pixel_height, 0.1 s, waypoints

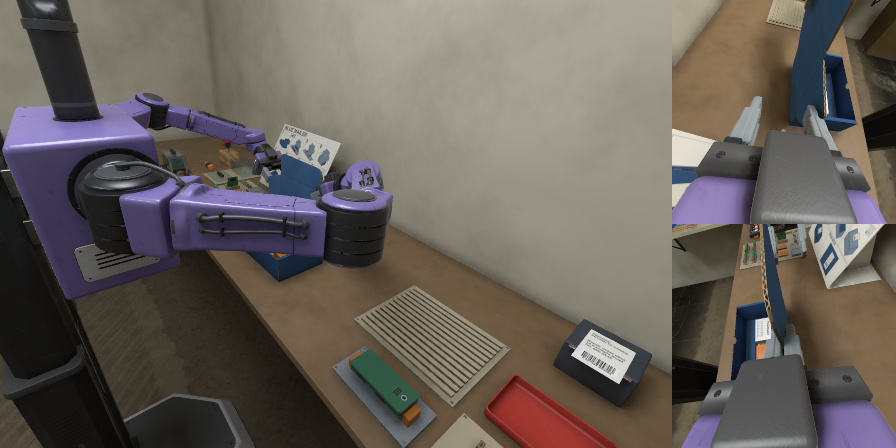R -36 358 844, -56 50 66, 77 0 64, 7. L -168 393 1053, 55 50 -67, -77 0 -64, 61. Base. Camera 563, 2 46 89, 100 -5 0

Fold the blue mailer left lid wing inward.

R316196206500501499493 L276184170501500501501 B500500500
